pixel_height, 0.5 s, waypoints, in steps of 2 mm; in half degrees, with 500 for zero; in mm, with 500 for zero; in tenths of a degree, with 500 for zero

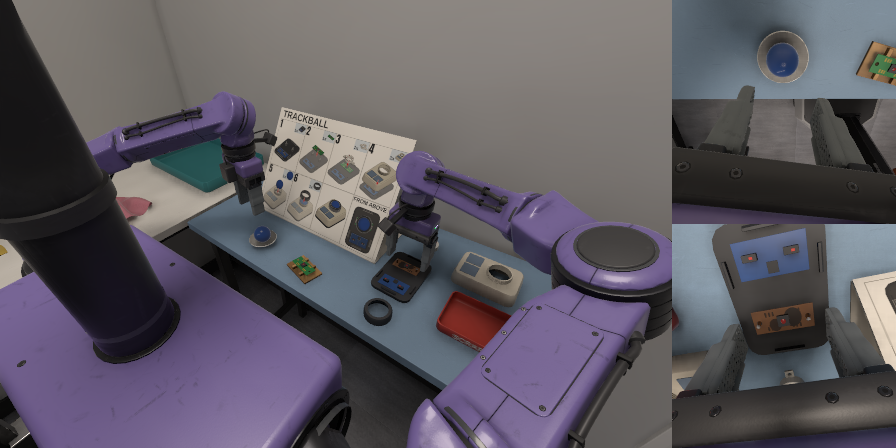R 152 497 522, 0 100 0, -79 0 61, 74. L -211 416 628, 0 100 0, 67 0 -74, 54. Base. Camera 1348, -1 61 79, 100 2 0

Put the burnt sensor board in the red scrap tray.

R406263413500500500500 L250202466501500499500 B500500500
